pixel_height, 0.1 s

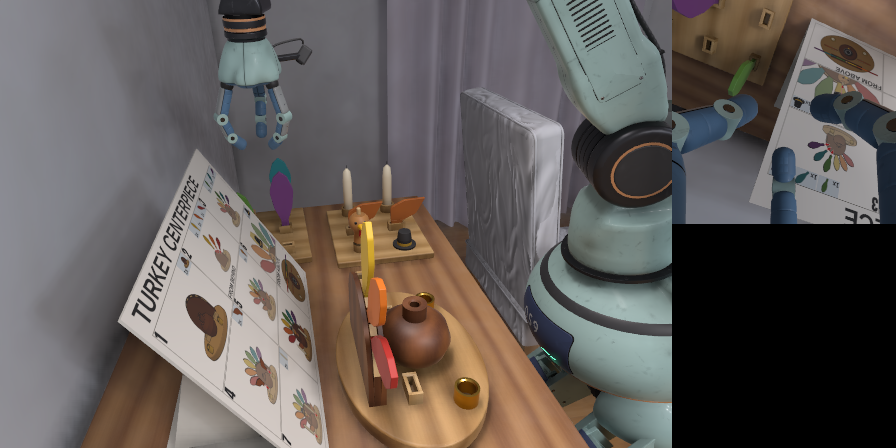R -136 207 699, -4 99 9, -1 9 -100, 41, tips 0 -29 146, 25 14 147, -25 14 147. Base. Camera 481, -3 47 88, 100 6 0

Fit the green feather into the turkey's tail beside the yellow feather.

R248145247496490498501t500500500i500500499m500500500 B500500500
